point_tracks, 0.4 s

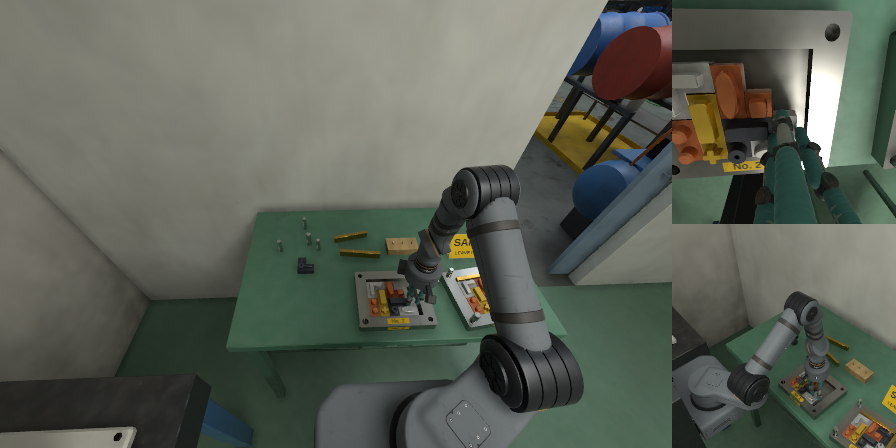R 254 253 907, 0 70 71, 72 -50 49, 24. Base. Camera 1696, 0 -70 -72
0: (418.6, 278.5, 0.821)
1: (407.0, 302.6, 0.896)
2: (414.6, 294.2, 0.918)
base: (0.000, 0.000, 0.000)

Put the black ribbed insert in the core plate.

0: (419.6, 276.2, 0.811)
1: (406.7, 301.9, 0.883)
2: (416.5, 291.2, 0.910)
